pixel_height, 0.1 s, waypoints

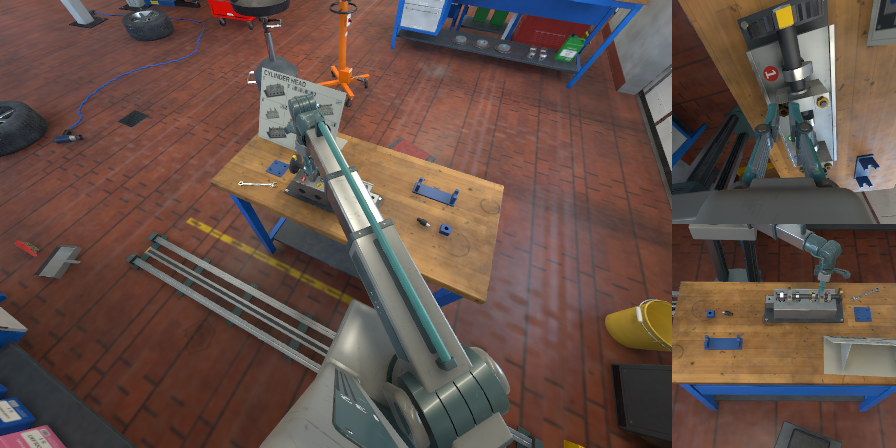R -92 617 600, 0 100 0, 63 0 78, 12. Base. Head 27 60. Camera 777, 0 87 50, 100 0 0

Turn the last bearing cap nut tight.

R310167160500500500509 B500500500 E496500
